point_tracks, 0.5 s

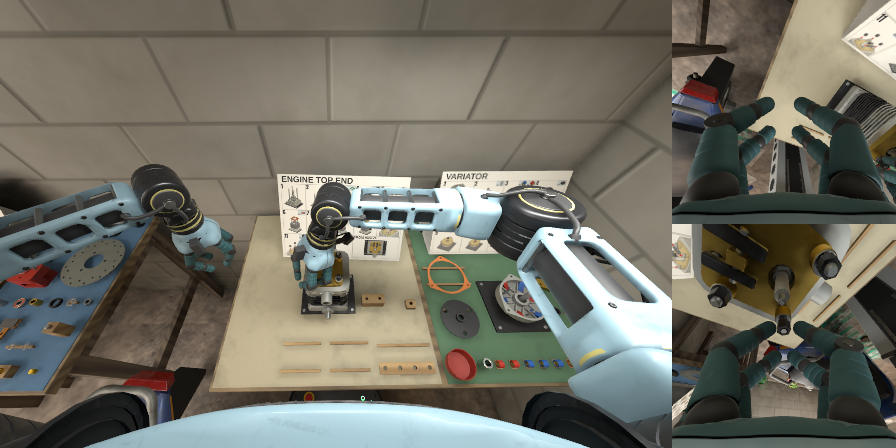R -69 128 536, -28 72 63, 52 67 -53, 17, tips 18 -15 131, 19 17 131, -19 11 130, -19 -10 129. L -286 83 539, 0 62 78, 90 -34 27, 19, tips 19 18 131, 19 -17 131, -19 -17 131, -19 17 131. Base. Head 0 52. Camera 1526, 0 -62 -79
0: (317.9, 243.1, 0.460)
1: (302.9, 270.5, 0.546)
2: (309.8, 282.7, 0.526)
3: (0.018, -0.015, 0.131)
4: (0.019, 0.017, 0.131)
5: (-0.019, 0.011, 0.130)
6: (-0.019, -0.010, 0.129)
10: (191.3, 227.1, 0.445)
11: (224.7, 254.4, 0.544)
12: (207.7, 260.6, 0.534)
13: (0.019, 0.018, 0.131)
14: (0.019, -0.017, 0.131)
15: (-0.019, -0.017, 0.131)
16: (-0.019, 0.017, 0.131)
base: (0.000, 0.000, 0.000)
head: (-0.001, 0.901)

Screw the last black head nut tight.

0: (304.0, 239.2, 0.466)
1: (305.8, 281.8, 0.527)
2: (321.0, 276.9, 0.535)
3: (0.018, -0.017, 0.131)
5: (-0.019, 0.016, 0.131)
6: (-0.019, -0.017, 0.131)
10: (191.3, 227.1, 0.445)
11: (224.8, 254.4, 0.544)
12: (207.6, 260.6, 0.534)
13: (0.018, 0.019, 0.131)
14: (0.019, -0.018, 0.131)
15: (-0.019, -0.018, 0.131)
